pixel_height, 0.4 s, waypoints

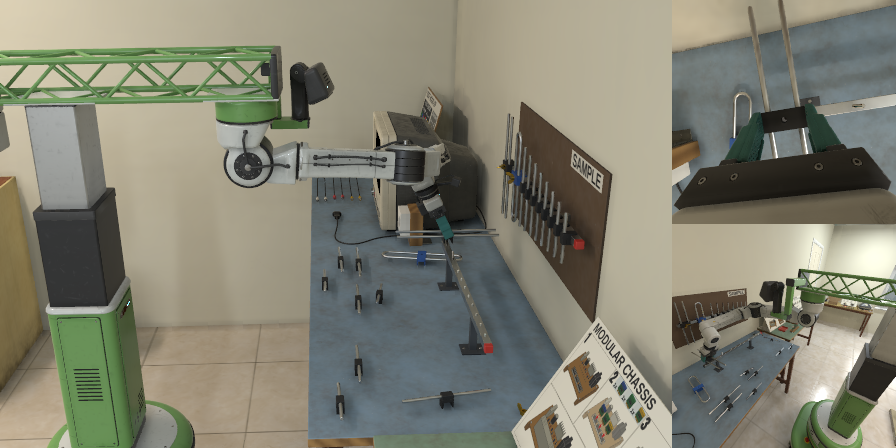R 311 819 2052, 43 90 1, 3 0 -100, 55. Base. Camera 978, -1 36 93, 100 2 0

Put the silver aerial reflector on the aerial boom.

R445230156500500500490 B500500500
